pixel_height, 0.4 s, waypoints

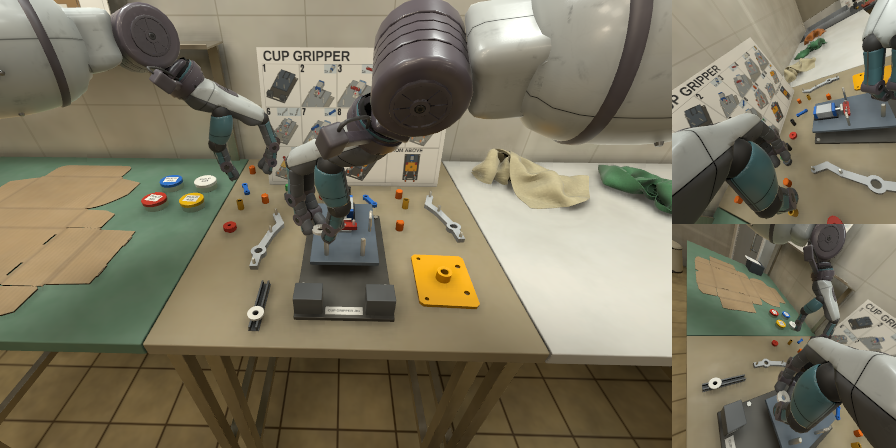R -22 276 366, -1 100 0, -66 0 75, 13, tips 22 41 152, 34 74 154, 9 74 154. L -172 277 562, 0 100 0, -83 0 -55, 45, tips 22 -25 153, 34 -91 155, 9 -90 154. Base. Camera 392, 0 60 80, 100 0 0

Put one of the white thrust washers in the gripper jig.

R353220111500550499487t500510498i499495499m499494497 L248166115500500500501t500501500m500500500 B500500500
